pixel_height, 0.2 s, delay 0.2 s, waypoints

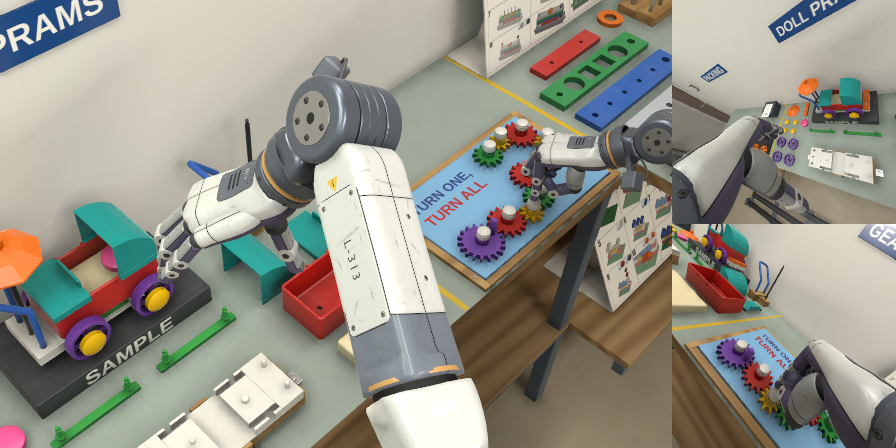R 336 1005 1004, -30 95 4, -88 -29 38, 0, tips 21 43 80, 18 45 123, 6 44 74, -10 40 66, -22 38 60. L -91 654 560, 0 100 0, 100 0 -9, 96, tips 15 12 123, 21 -106 124, 4 -106 125, -13 -107 122, -28 -104 102. Base. Camera 1074, 1 73 68, 100 -1 0

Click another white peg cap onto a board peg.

R539199050501505499500t500500501i500502500m500500500r500500500l500500500 L233257420500500500500 B500500500
